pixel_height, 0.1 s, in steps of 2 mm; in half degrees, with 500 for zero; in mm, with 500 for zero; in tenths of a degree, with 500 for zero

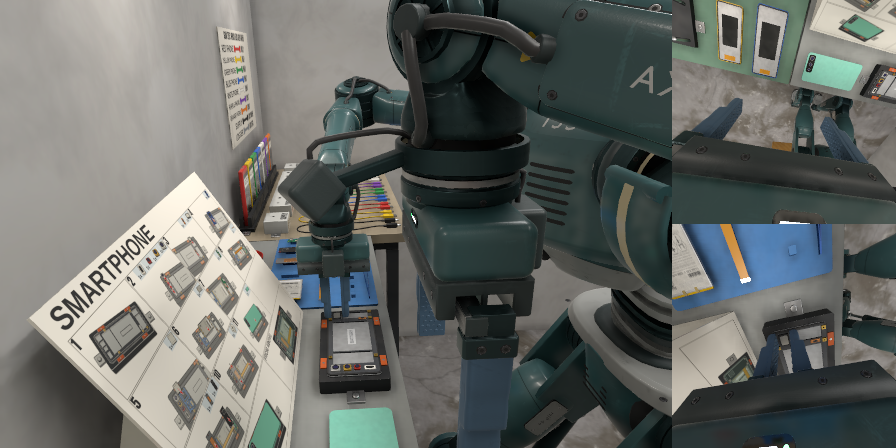R -19 392 655, 1 100 -3, 100 0 1, 17. L 65 197 247, 0 100 0, -1 0 100, 110. Base. Camera 1248, -2 35 94, 100 5 0

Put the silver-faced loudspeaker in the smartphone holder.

R335308428500500500511 B500500500
